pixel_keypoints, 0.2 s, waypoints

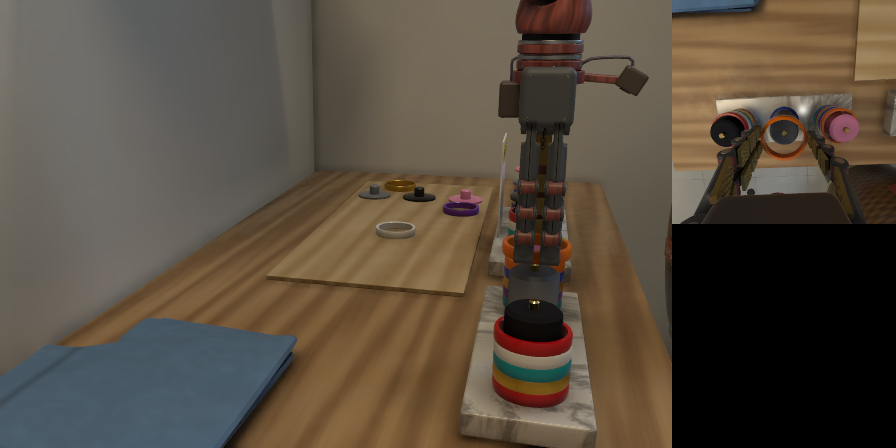R 217 12 750, 1 96 27, 27 -26 93, 71. Base. Camera 372, -1 -96 -27

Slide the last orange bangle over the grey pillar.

R706371506699553510699518501 B500500500
